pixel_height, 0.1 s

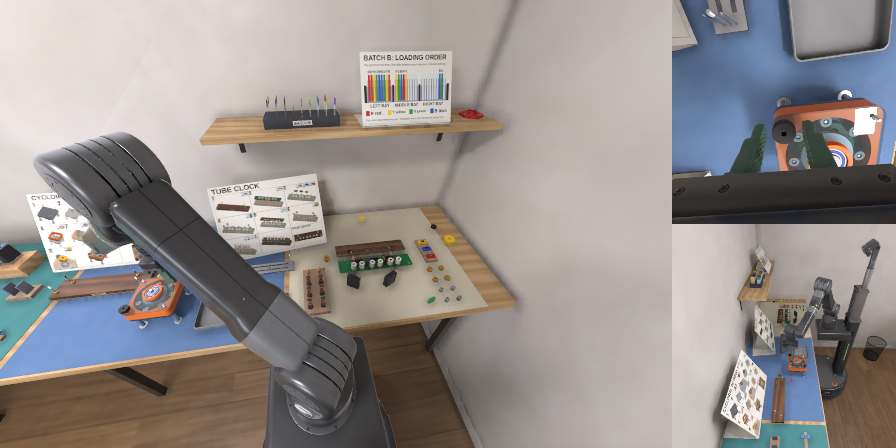R -529 610 444, 0 100 -1, 13 -1 -99, 39. Base. Head -9 41. Camera 723, 0 66 75, 100 0 0

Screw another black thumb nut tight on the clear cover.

R174273110 B500500500
